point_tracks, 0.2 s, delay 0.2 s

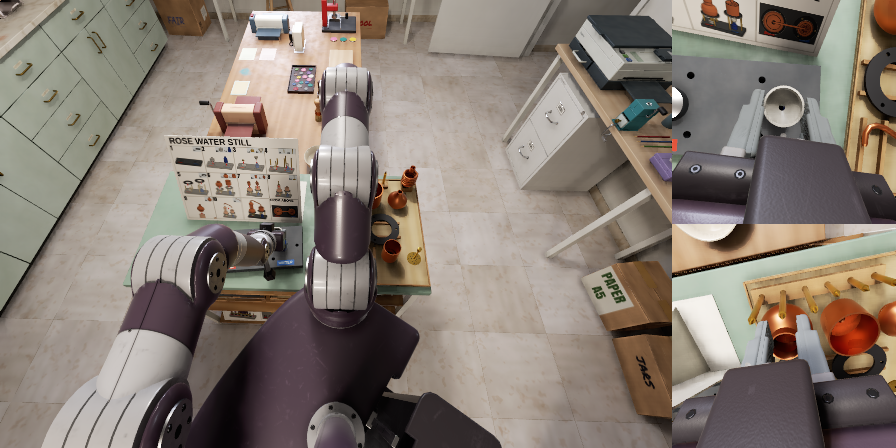R 26 -242 943, 1 42 91, 100 3 -2, 26. L -184 31 849, 2 -14 99, 100 4 -2, 39. Base. Head -55 60. Camera 880, 0 -50 -87
0: (343.5, 125.4, 0.833)
1: (335.9, 151.3, 0.943)
2: (349.5, 151.6, 0.942)
10: (263.8, 241.0, 0.731)
11: (284.2, 233.4, 0.849)
12: (265.1, 232.7, 0.850)
base: (0.000, 0.000, 0.000)
head: (-0.968, 1.044)

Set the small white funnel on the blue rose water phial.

0: (343.4, 125.4, 0.833)
1: (335.9, 151.3, 0.943)
2: (349.5, 151.6, 0.942)
10: (265.1, 243.3, 0.746)
11: (283.4, 234.9, 0.864)
12: (267.8, 234.3, 0.865)
